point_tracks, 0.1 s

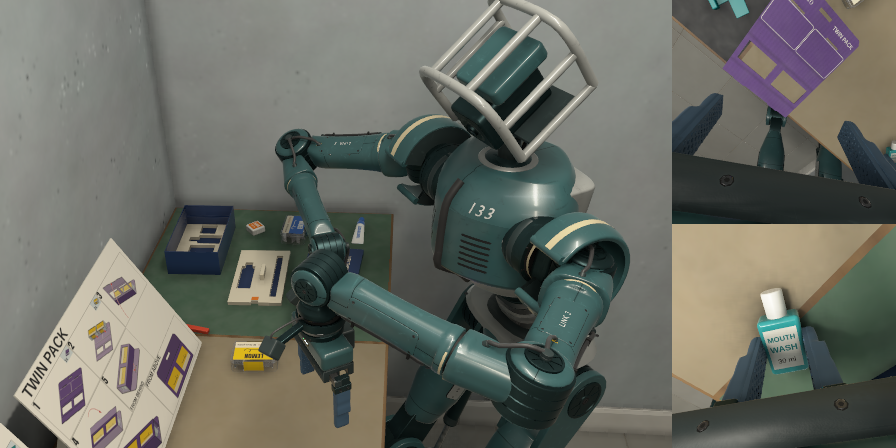R -13 226 1578, 2 84 54, -77 -33 55, 35. L -18 247 1109, 2 84 54, -43 -48 76, 110. Base. Camera 1061, -2 -84 -54
0: (327.6, 284.6, 1.514)
1: (339.0, 335.5, 1.564)
2: (319.0, 324.8, 1.593)
10: (320.3, 327.7, 1.044)
11: (305.0, 362.6, 1.158)
12: (341.8, 419.7, 1.059)
base: (0.000, 0.000, 0.000)

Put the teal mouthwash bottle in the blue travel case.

0: (327.5, 280.2, 1.508)
1: (332.5, 328.0, 1.567)
2: (325.2, 324.2, 1.578)
